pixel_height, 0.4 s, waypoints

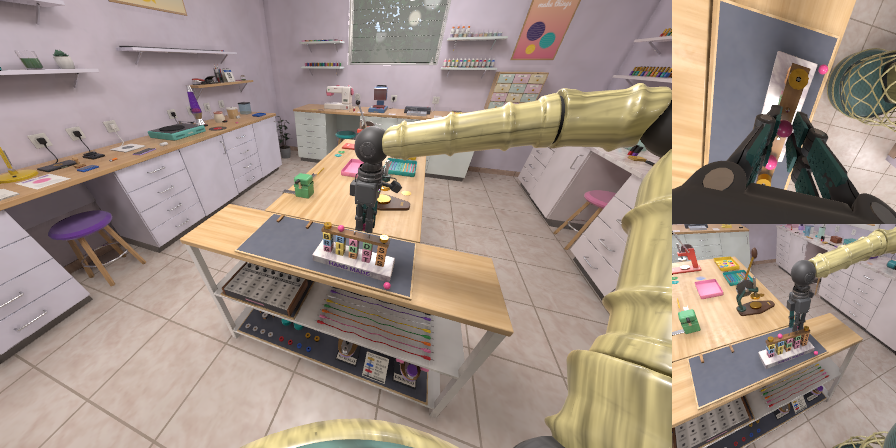R 88 394 545, 0 100 -1, -36 -1 -93, 18. Base. Head -12 36. Camera 578, 0 59 81, 100 0 0

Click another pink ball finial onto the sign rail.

R367225178500500500482 B500500500
